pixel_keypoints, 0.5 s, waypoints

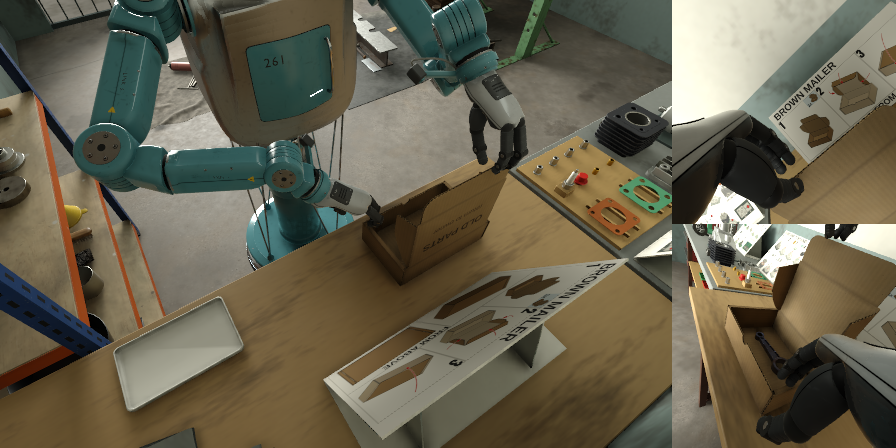R 45 -20 806, 17 35 92, 93 24 -26, 51, tips 15 14 124, 21 80 126, 5 80 125. L 260 -105 632, 16 76 63, -50 -49 71, 17, tips 15 -31 124, 21 -63 125, 4 -62 125. Base. Camera 722, -3 -61 -80

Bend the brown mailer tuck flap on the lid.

R512456514504484513537497511t500500500i500500499m500500500 L658319529645415518655423534t500494500i500509500m500509500 B500500500
